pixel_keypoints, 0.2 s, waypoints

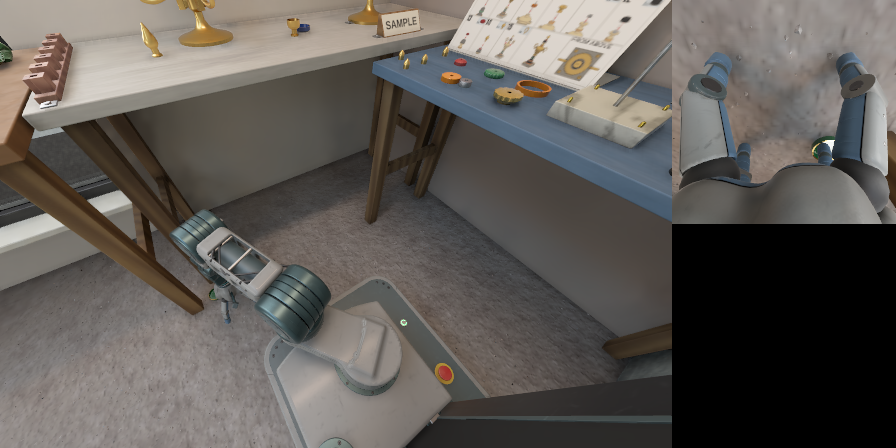R -407 309 983, -1 63 77, -98 -16 12, 160, tips 0 -93 157, 93 0 158, 0 94 158, -94 0 158. Base. Head -33 51. Camera 980, 0 -63 -77

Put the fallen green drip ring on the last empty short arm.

R397591498427616497387603498t500499500i501500500m500500500r499500500 B500500500 E500500
